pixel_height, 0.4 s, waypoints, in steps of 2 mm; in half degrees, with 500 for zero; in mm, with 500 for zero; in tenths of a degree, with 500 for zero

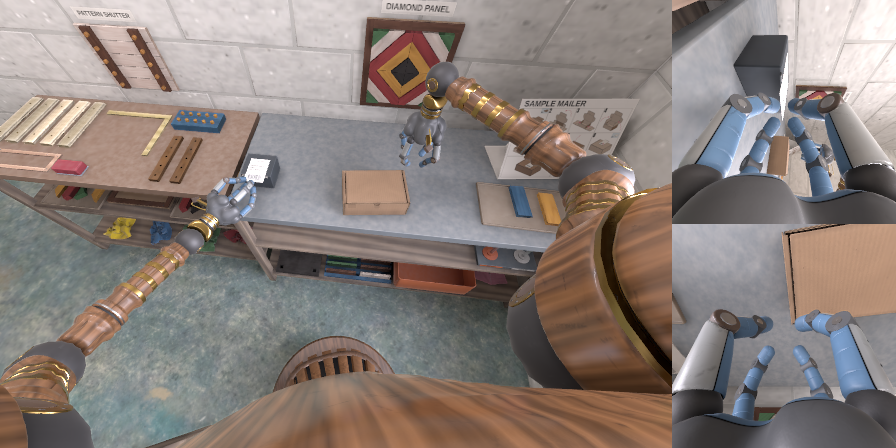R 279 702 683, 0 100 0, -62 0 79, 49, tips 0 -35 179, 35 0 179, 0 34 179, -35 0 178. L -328 790 626, 46 11 88, -59 -70 40, 24, tips 0 22 179, 22 0 179, 0 -22 179, -22 0 179. Base. Camera 1693, 0 86 50, 100 0 0

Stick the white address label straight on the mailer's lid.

R414156495500500500501t500500500i500499500m500500500r500500500 L251180449501499499494t500496500i496500500m500504500r504500500 B500500500
